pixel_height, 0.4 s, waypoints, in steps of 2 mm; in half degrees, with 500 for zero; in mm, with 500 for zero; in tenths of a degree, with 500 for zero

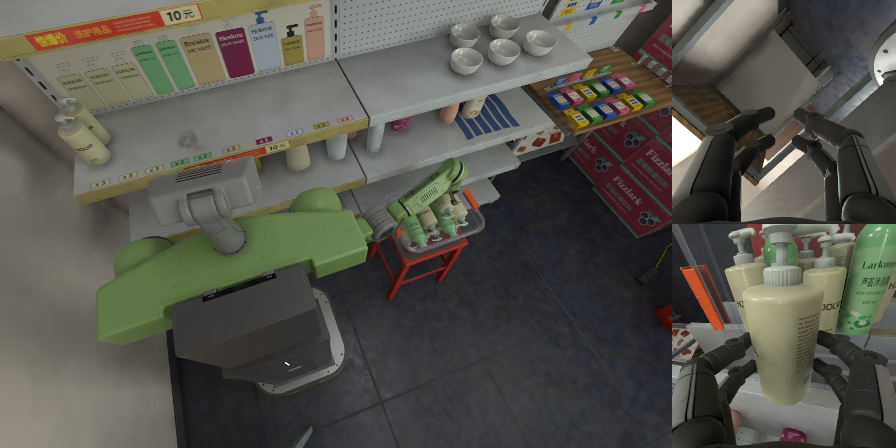R 437 1095 735, 17 94 30, -94 24 -25, 65, tips 18 -40 146, 18 41 146, -18 40 146, -18 -39 146. L -404 1396 101, 20 19 -96, 65 71 27, 20, tips 18 18 146, 18 -18 147, -18 -18 147, -18 18 147. Base. Camera 1863, 0 88 47, 100 0 0

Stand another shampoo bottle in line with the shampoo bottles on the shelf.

R439181403529538523485t500525494i500462490m500463490r500536490 L236364234500500500499t500500500i500501500m500500500r500500500 B500500500
